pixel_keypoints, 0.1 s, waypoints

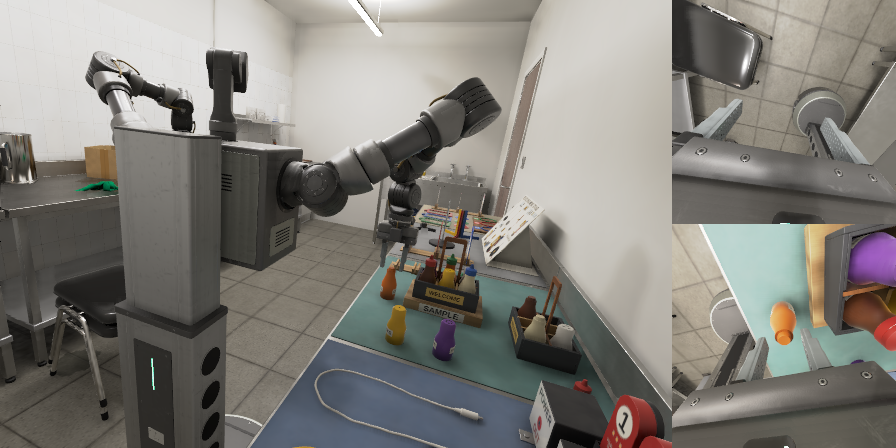R 165 121 978, -15 98 14, 93 19 -32, 46. L -613 -197 1327, -10 96 27, 94 18 -30, 110. Base. Camera 462, 10 -96 -27

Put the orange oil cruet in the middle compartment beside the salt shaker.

R561507504543563504565570504 L346380500 B500500501
